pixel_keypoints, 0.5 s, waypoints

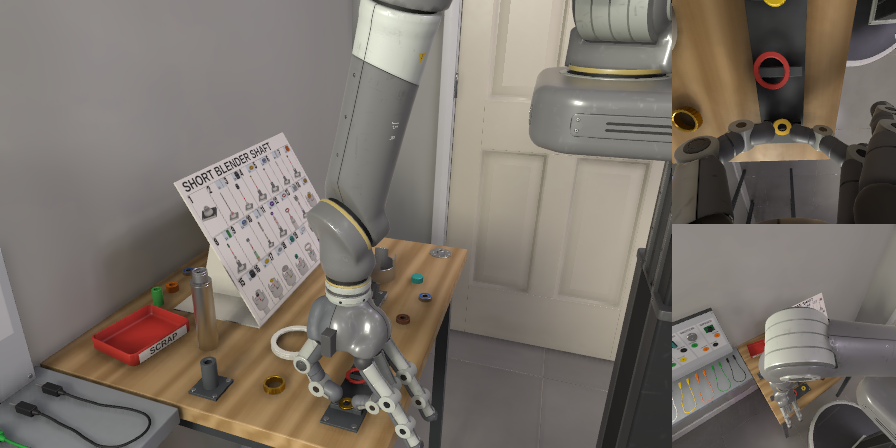R 18 256 768, 1 93 37, 89 16 -42, 16, tips 0 -23 158, 30 110 169, 0 17 160, -30 110 169. Base. Camera 1326, -1 -93 -38

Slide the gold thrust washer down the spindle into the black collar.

R511574538504678531517682541t500504498i500490505m500494497r500491505 B500500500
